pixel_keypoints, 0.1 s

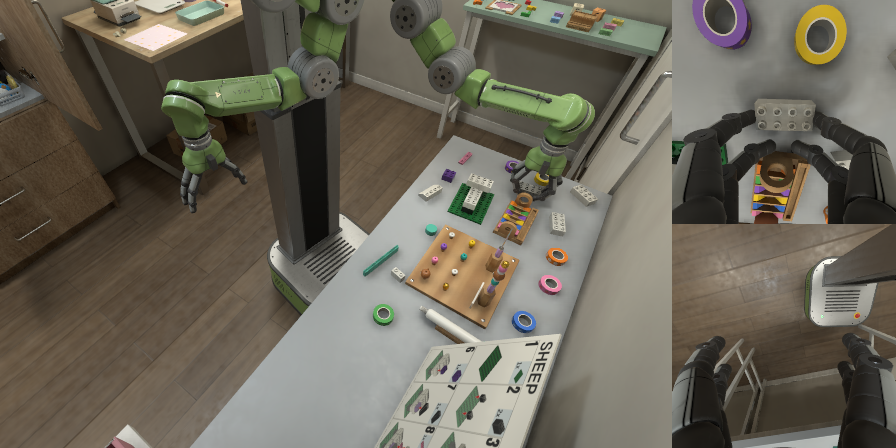R -309 -87 971, 0 65 76, 74 -52 43, 126, tips 18 -74 147, 18 74 147, -18 74 147, -18 -74 147. L 545 -91 1072, 1 65 76, 89 35 -30, 58, tips 18 37 146, 18 -37 146, -18 -17 143, -18 17 143. Base. Camera 786, 0 -65 -76

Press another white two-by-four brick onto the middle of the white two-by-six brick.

R367393500 L712392483706448486682437483t500496500i500507500m500487503r500513503
